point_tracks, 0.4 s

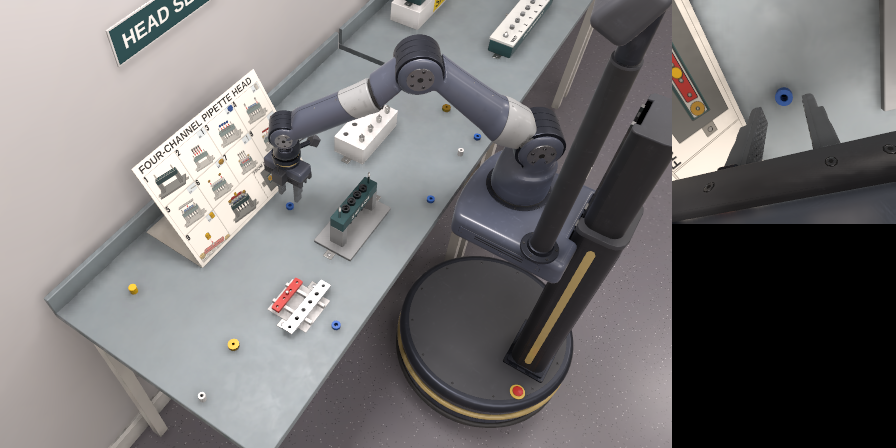R -118 -80 1572, 0 60 80, 84 44 -33, 38. Base. Camera 1262, 1 -61 -79
0: (286.0, 159.9, 1.476)
1: (279.8, 187.1, 1.582)
2: (298.2, 196.7, 1.562)
base: (0.000, 0.000, 0.000)

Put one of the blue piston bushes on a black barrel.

0: (284.6, 162.1, 1.483)
1: (278.2, 189.0, 1.588)
2: (296.5, 198.6, 1.570)
